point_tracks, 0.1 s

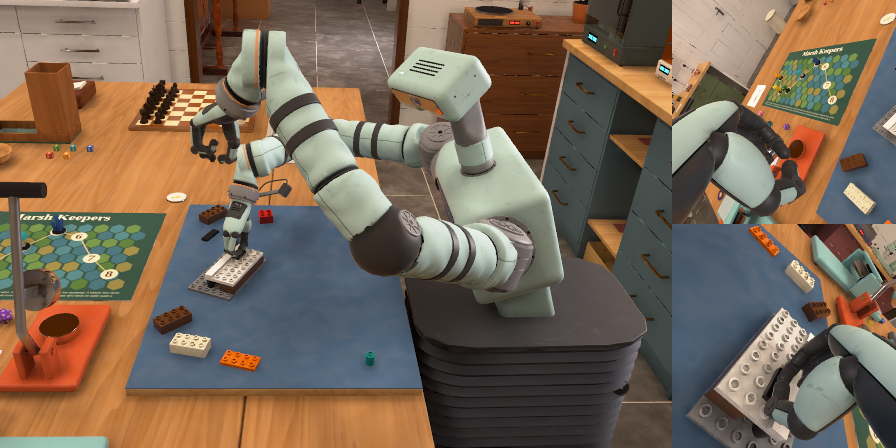R -205 66 1333, -3 87 49, -38 45 -81, 0, tips 15 33 88, 16 43 88, 5 37 56. L -183 -92 971, -3 87 50, 91 23 -34, 0, tips 15 -30 90, 15 -48 92, 5 -37 62. Base. Camera 775, 3 -87 -50
0: (234.7, 203.9, 1.273)
1: (239.9, 252.1, 1.341)
2: (235.0, 256.7, 1.325)
3: (0.015, 0.033, 0.088)
4: (0.016, 0.043, 0.088)
5: (0.005, 0.037, 0.056)
10: (209.9, 86.6, 0.912)
11: (220.8, 164.1, 0.968)
12: (209.7, 161.6, 0.975)
13: (0.015, -0.030, 0.090)
14: (0.015, -0.048, 0.092)
15: (0.005, -0.037, 0.062)
base: (0.000, 0.000, 0.000)

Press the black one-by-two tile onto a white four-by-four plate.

0: (234.2, 202.6, 1.272)
1: (239.4, 250.7, 1.339)
2: (234.6, 255.4, 1.323)
3: (0.015, 0.032, 0.089)
4: (0.016, 0.046, 0.091)
10: (209.4, 86.3, 0.912)
11: (220.3, 164.0, 0.968)
12: (209.3, 161.4, 0.975)
14: (0.015, -0.048, 0.091)
15: (0.005, -0.037, 0.061)
